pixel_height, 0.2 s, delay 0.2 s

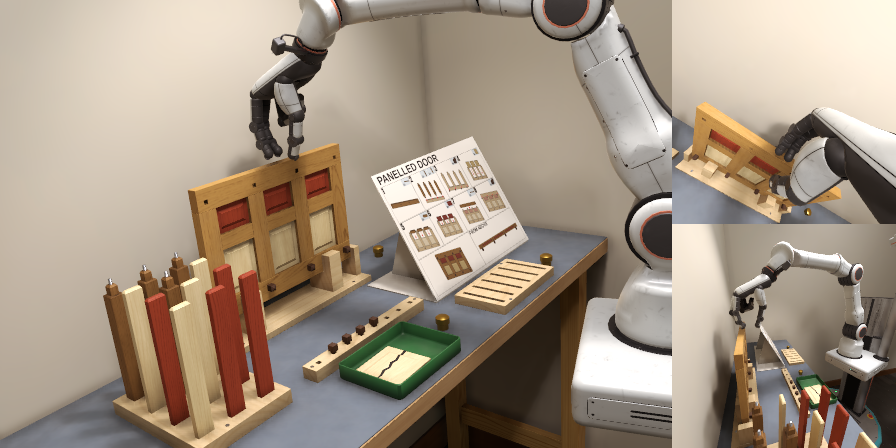R -134 246 1291, -2 100 1, -74 -2 67, 35, tips 21 38 177, 34 95 179, 9 94 178, -14 59 84, -31 57 77. Base. Camera 610, -3 30 95, 99 11 0

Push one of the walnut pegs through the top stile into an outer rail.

R300149364500500499502t500499500i500501500m500501500r500499507l501500506 B500500500
